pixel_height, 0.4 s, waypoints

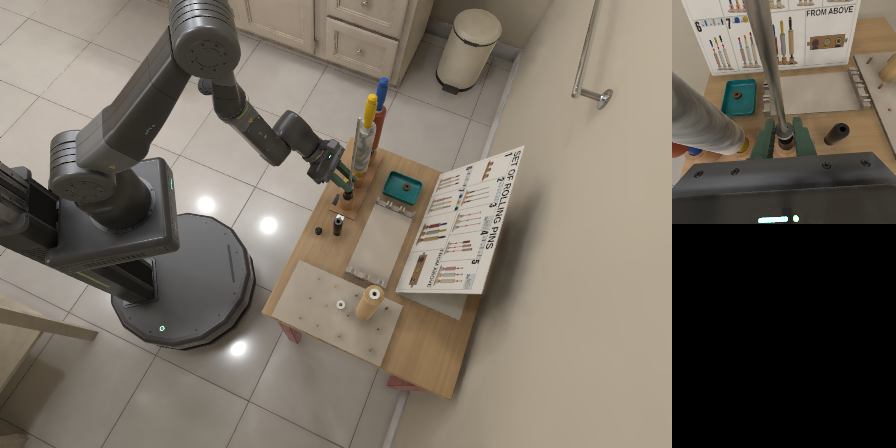R 75 952 519, 69 67 -29, -39 0 -92, 23. Base. Camera 1092, 4 92 38, 100 -4 0

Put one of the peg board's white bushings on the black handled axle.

R348187110500500500477 B500500500
